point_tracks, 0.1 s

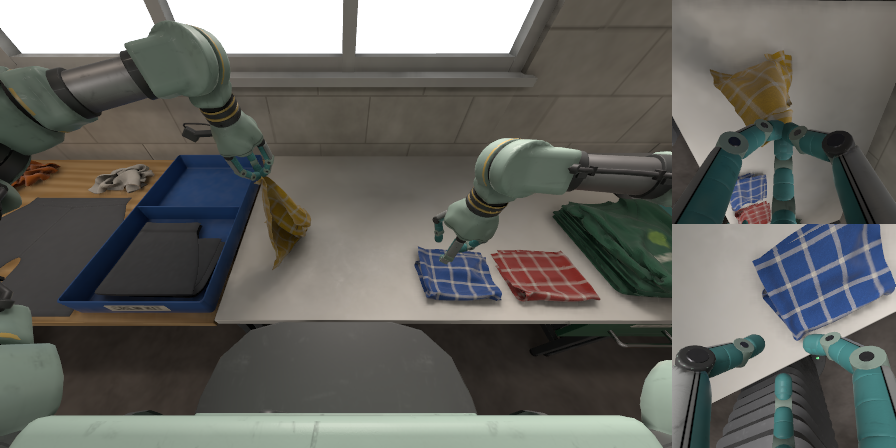R 264 55 526, 0 59 81, 46 71 -52, 42, tips 0 -29 147, 25 14 146, -25 14 147. L -180 -123 523, 8 43 90, -47 -78 42, 0, tips 0 5 145, 6 -3 147, -6 -4 146. Base. Head 0 49. Camera 1431, 0 -66 -75
0: (472.9, 214.6, 0.430)
1: (438.3, 236.5, 0.543)
2: (457.4, 256.8, 0.510)
3: (0.000, -0.029, 0.147)
4: (0.025, 0.014, 0.146)
5: (-0.025, 0.014, 0.147)
10: (232.8, 128.8, 0.416)
11: (256.7, 167.5, 0.527)
12: (259.5, 173.3, 0.519)
13: (0.000, 0.005, 0.145)
14: (0.006, -0.003, 0.147)
15: (-0.006, -0.004, 0.146)
base: (0.000, 0.000, 0.000)
head: (0.000, 0.849)

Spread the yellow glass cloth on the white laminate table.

0: (472.9, 214.6, 0.430)
1: (438.2, 236.6, 0.542)
2: (457.3, 256.8, 0.510)
5: (-0.025, 0.015, 0.147)
10: (229.3, 109.3, 0.390)
11: (253.8, 147.8, 0.509)
12: (261.2, 161.9, 0.492)
13: (0.000, -0.015, 0.133)
14: (-0.022, 0.012, 0.124)
15: (0.019, 0.011, 0.125)
